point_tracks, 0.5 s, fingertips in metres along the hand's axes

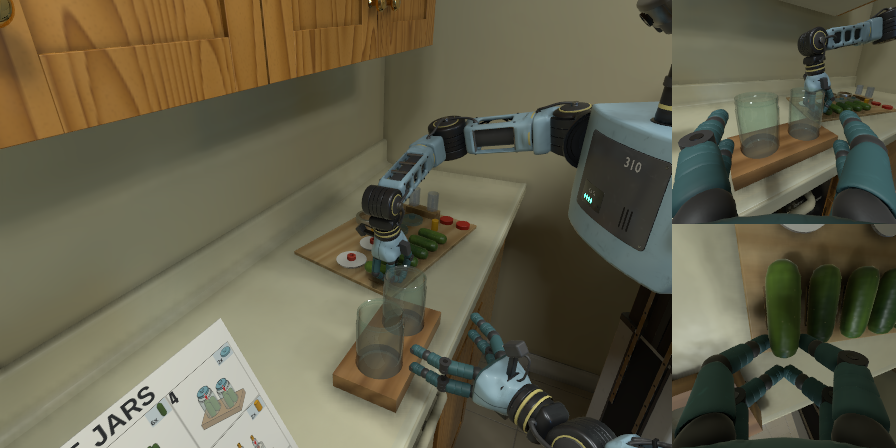R 142 122 1000, 21 76 61, 64 -58 51, 23, tips 18 -19 130, 19 20 131, -19 6 127, -19 -7 127. L 183 194 672, -54 -37 76, 84 -27 46, 112, tips 19 66 131, 19 -66 131, -19 -66 131, -19 66 131. Base. Camera 622, -3 -89 -46
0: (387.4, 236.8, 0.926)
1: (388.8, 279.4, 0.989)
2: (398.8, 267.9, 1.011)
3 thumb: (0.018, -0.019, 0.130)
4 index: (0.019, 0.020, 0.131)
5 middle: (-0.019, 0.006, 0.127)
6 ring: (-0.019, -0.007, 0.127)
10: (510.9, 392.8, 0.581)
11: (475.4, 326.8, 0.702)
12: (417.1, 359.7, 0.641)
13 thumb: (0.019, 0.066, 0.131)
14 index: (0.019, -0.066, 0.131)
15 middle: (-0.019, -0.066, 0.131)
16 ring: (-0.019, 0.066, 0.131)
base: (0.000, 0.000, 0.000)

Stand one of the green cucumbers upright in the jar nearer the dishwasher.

0: (374.1, 204.9, 0.877)
1: (388.2, 254.6, 0.916)
2: (396.1, 247.4, 0.930)
3 thumb: (0.018, -0.009, 0.127)
4 index: (0.019, 0.003, 0.125)
5 middle: (-0.019, 0.002, 0.125)
6 ring: (-0.019, -0.003, 0.125)
10: (511.2, 392.8, 0.580)
11: (475.6, 326.8, 0.702)
12: (417.4, 359.8, 0.641)
